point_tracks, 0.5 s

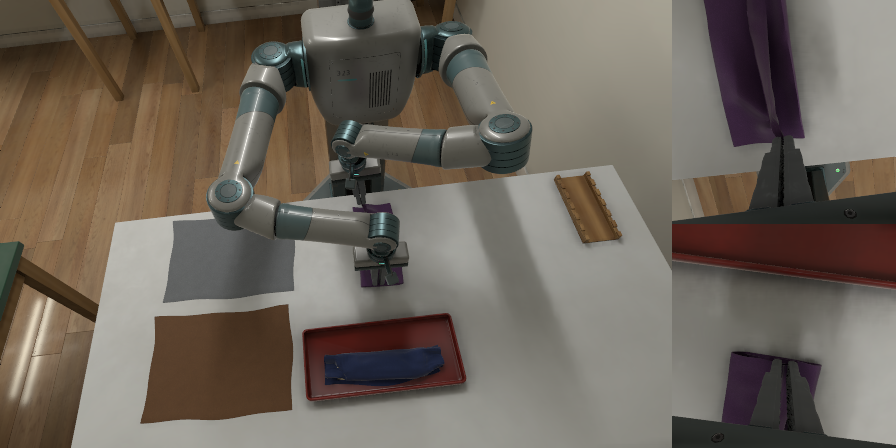R 113 149 1131, 5 51 86, -100 9 0, 8. L 72 -72 1209, 16 49 86, -98 15 10, 2. Base. Camera 1934, -6 -51 -86
0: (379.0, 259.1, 1.028)
1: (382.3, 278.1, 1.131)
2: (372.0, 279.0, 1.131)
10: (355.1, 173.3, 1.106)
11: (356.2, 198.6, 1.210)
12: (363.8, 197.4, 1.208)
base: (0.000, 0.000, 0.000)

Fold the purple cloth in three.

0: (375.3, 259.3, 1.028)
1: (379.2, 278.1, 1.131)
2: (370.0, 279.0, 1.131)
10: (355.1, 173.3, 1.106)
11: (355.8, 198.7, 1.210)
12: (364.3, 197.4, 1.208)
